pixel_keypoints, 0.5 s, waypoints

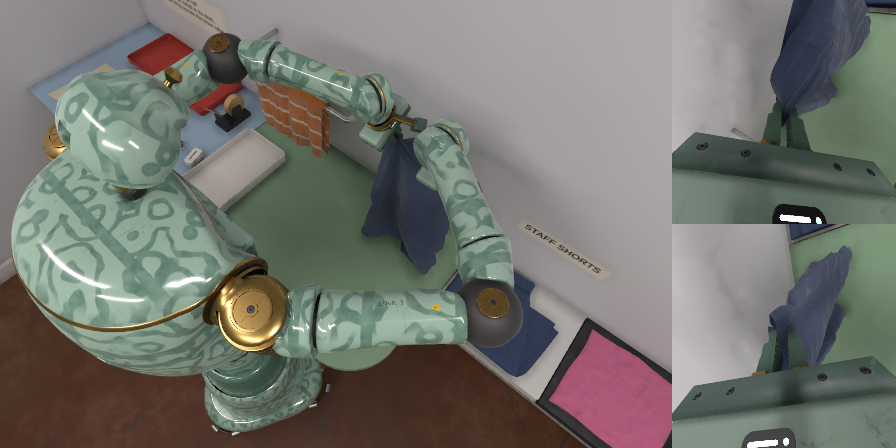R 237 -114 884, 28 9 96, -57 81 9, 12. L 137 -198 922, 37 15 92, -56 82 9, 9. Base. Camera 1129, -1 -51 -86

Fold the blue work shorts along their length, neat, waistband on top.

R578398531585412528578425527 L520337528534374524539362526 B500500500
